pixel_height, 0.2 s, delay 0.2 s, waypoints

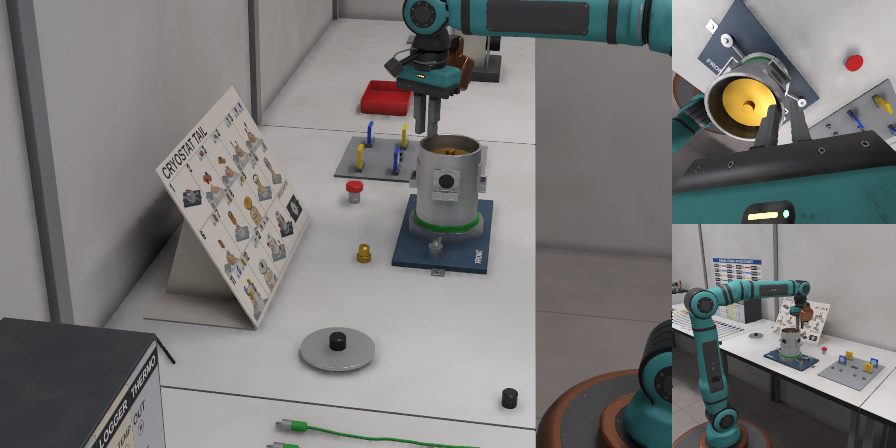R 172 633 1718, 1 100 0, -77 1 63, 16. Camera 827, 0 44 90, 100 -1 0

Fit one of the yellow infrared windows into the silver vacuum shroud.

R408112201499448498500
